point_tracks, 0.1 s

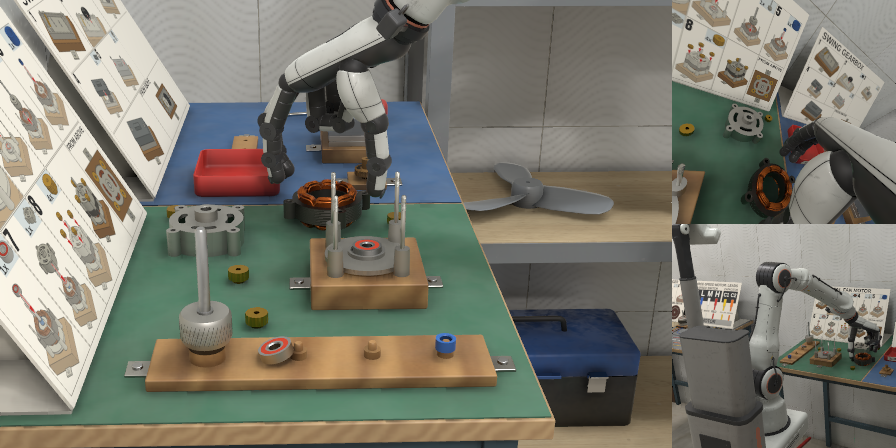R -11 -61 1139, 0 92 39, -89 -17 41, 104, tips 21 3 177, 34 128 178, 9 129 178, -14 57 94, -30 56 84. Camera 450, 0 -92 -39
0: (325.5, 72.5, 1.092)
1: (373.5, 179.9, 1.113)
2: (280.5, 164.0, 1.164)
3: (0.021, 0.003, 0.177)
4: (0.034, 0.128, 0.178)
5: (0.009, 0.129, 0.178)
6: (-0.014, 0.057, 0.094)
7: (-0.030, 0.056, 0.084)

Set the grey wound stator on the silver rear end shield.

0: (326.7, 90.9, 1.100)
1: (373.4, 197.4, 1.122)
2: (281.5, 180.3, 1.173)
3: (0.022, 0.004, 0.177)
6: (-0.015, 0.057, 0.094)
